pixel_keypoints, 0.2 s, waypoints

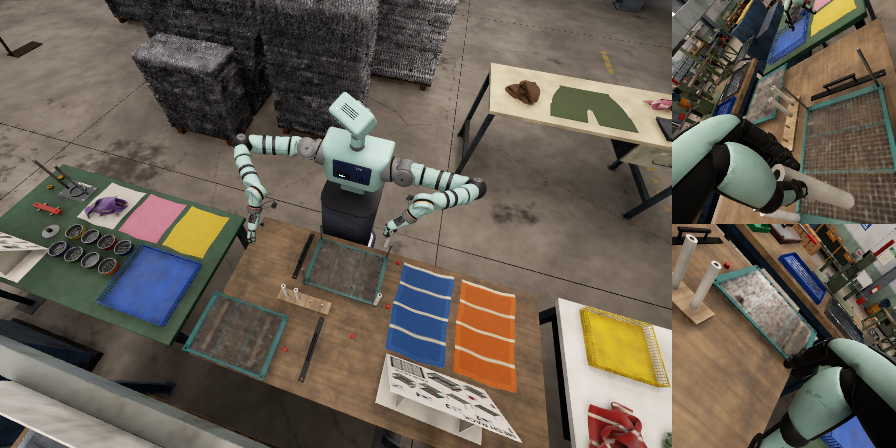R -365 42 1271, -2 53 85, -31 80 -51, 81, tips 13 -10 103, 18 89 104, 3 90 105. L 233 38 1170, -3 53 85, 93 -30 22, 10, tips 13 -28 104, 18 -49 105, 4 -51 105. Base. Camera 2125, 2 -53 -85

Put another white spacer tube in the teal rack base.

R415491500426499500416525500 L565485512561507510557508513t502481492i499512495m500507497 B500500500
